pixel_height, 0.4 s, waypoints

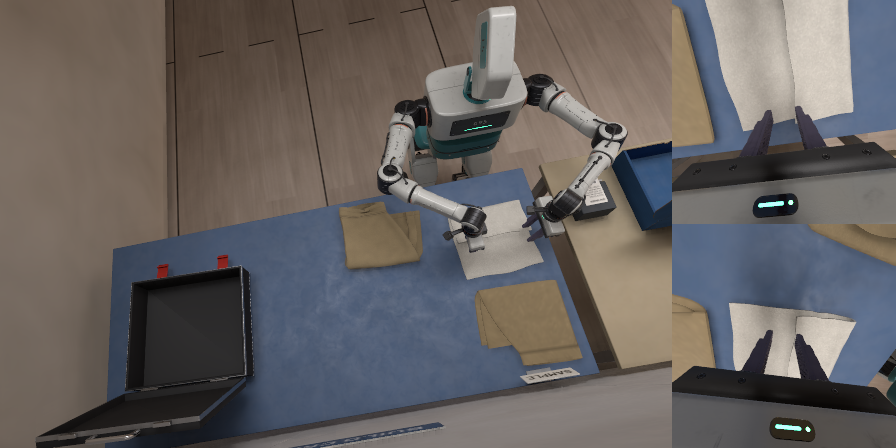R 315 1493 492, 14 99 3, -16 -1 99, 42. L 522 1493 526, -14 99 -1, -16 -1 99, 42. Base. Camera 1556, -11 92 36, 99 12 0

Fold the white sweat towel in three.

R471249059499500500500 L530238059499500500500 B500500500
